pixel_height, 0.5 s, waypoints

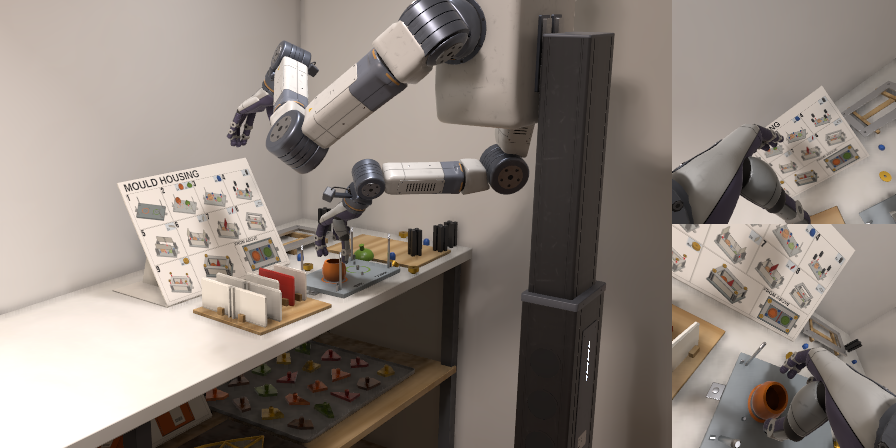R -5 591 2026, 0 100 -3, -64 2 77, 67, tips 15 6 124, 24 88 125, 6 88 125, -10 41 66, -22 39 60. L -175 325 2038, 0 100 0, 82 0 -58, 96, tips 15 12 123, 21 -106 124, 4 -106 125, -13 -107 122, -28 -104 102. Base. Camera 666, 0 25 97, 100 0 0

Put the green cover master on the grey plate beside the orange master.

R333253077500500500501t500498500i499503500m500494499r500500500l500501499 L260142341
